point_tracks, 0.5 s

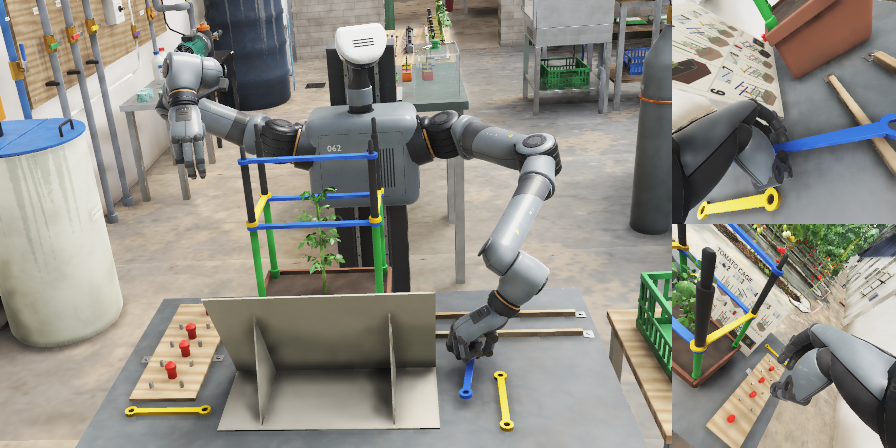R -296 -120 1600, 9 91 42, 8 41 -91, 30, tips 17 24 124, 26 70 124, 6 70 125, -13 40 67. L 277 277 1519, 9 88 47, 99 -14 8, 0, tips 15 -32 107, 25 -55 109, 6 -44 69, -13 -41 61. Base. Camera 910, -8 -91 -40
0: (188.6, 113.7, 1.550)
1: (199.0, 163.4, 1.623)
2: (196.9, 171.3, 1.578)
3: (0.017, 0.024, 0.124)
4: (0.026, 0.070, 0.124)
5: (0.006, 0.070, 0.125)
6: (-0.013, 0.040, 0.067)
10: (469.6, 309.4, 1.463)
11: (474.6, 356.9, 1.520)
12: (464.9, 358.5, 1.518)
13: (0.015, -0.032, 0.107)
14: (0.025, -0.055, 0.109)
15: (0.006, -0.044, 0.069)
16: (-0.013, -0.041, 0.061)
base: (0.000, 0.000, 0.000)

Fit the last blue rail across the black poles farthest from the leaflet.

0: (188.7, 113.7, 1.550)
1: (199.0, 163.4, 1.623)
2: (196.9, 171.3, 1.577)
6: (-0.013, 0.040, 0.066)
10: (469.6, 307.4, 1.461)
11: (474.5, 355.0, 1.518)
12: (465.0, 356.5, 1.516)
13: (0.020, -0.045, 0.102)
14: (0.024, -0.042, 0.101)
15: (0.006, -0.044, 0.065)
16: (-0.013, -0.042, 0.058)
